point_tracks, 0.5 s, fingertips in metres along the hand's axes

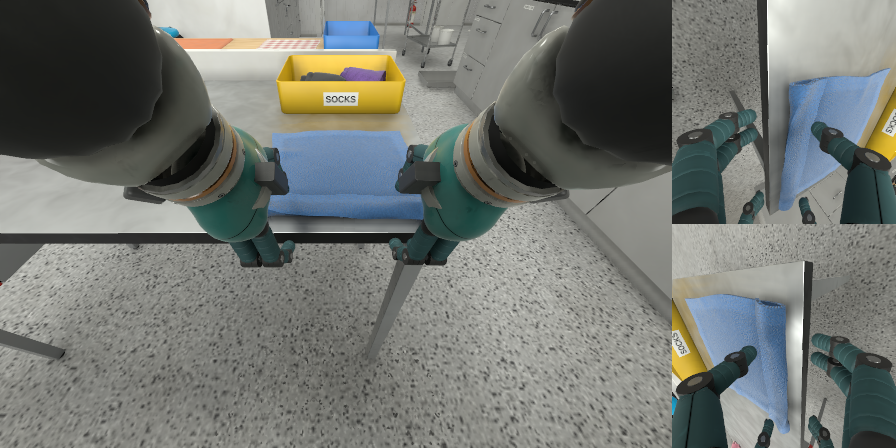R 87 -13 295, -10 17 98, 0 98 -17, 60, tips 0 -39 145, 12 38 146, -12 38 147. L -71 -10 295, 10 20 97, 0 -98 20, 60, tips 0 39 146, 12 -38 147, -12 -38 147. Base. Head 0 48. Camera 1036, 0 -67 -74
0: (465.4, 178.4, 0.178)
1: (402.5, 182.4, 0.302)
2: (405.5, 244.4, 0.288)
3 thumb: (0.000, -0.039, 0.145)
4 index: (0.012, 0.038, 0.146)
5 middle: (-0.012, 0.038, 0.147)
10: (225.9, 179.0, 0.178)
11: (280.1, 185.3, 0.303)
12: (277.1, 247.1, 0.287)
13 thumb: (0.000, 0.039, 0.146)
14 index: (0.012, -0.038, 0.147)
15 middle: (-0.012, -0.038, 0.147)
base: (0.000, 0.000, 0.000)
head: (0.000, 0.836)

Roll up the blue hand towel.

0: (451.5, 229.5, 0.198)
1: (398.8, 197.2, 0.317)
2: (398.5, 256.6, 0.317)
10: (236.5, 228.2, 0.198)
11: (283.0, 199.5, 0.318)
12: (283.0, 258.8, 0.316)
head: (-0.001, 0.836)
